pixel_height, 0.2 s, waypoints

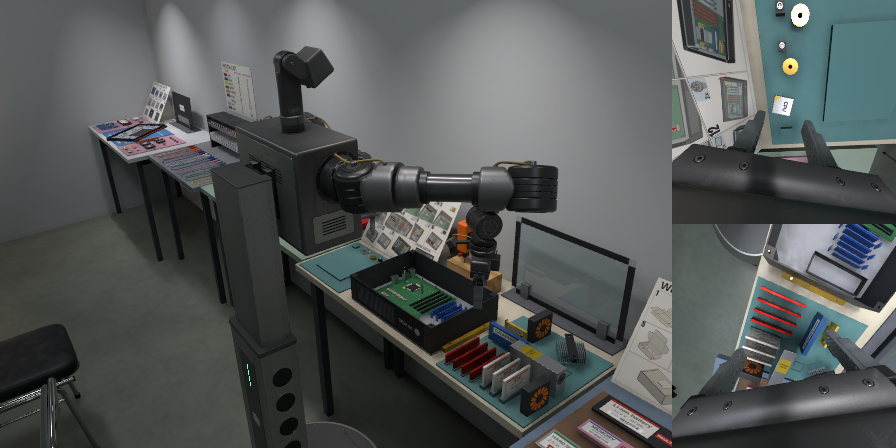R 333 823 1291, 0 100 0, 34 0 94, 110. L 48 965 1985, 0 100 -1, -95 0 -31, 52. Base. Camera 1054, -3 42 91, 100 7 0

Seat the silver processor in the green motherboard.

R480291231500500500500 L364241052500499500500 B500500500
